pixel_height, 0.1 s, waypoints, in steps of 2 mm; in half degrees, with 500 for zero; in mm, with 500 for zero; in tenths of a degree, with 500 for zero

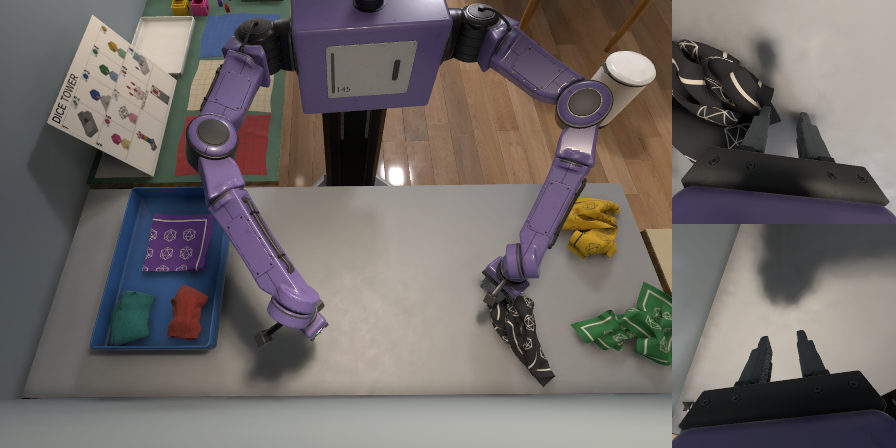R -70 839 134, 6 100 -1, -71 5 70, 37. L 416 963 241, 5 100 -7, -58 9 81, 39. Base. Camera 1757, -1 91 42, 100 1 0

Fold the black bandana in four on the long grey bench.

R309323459500500500500 L492289399500500500499 B500500500
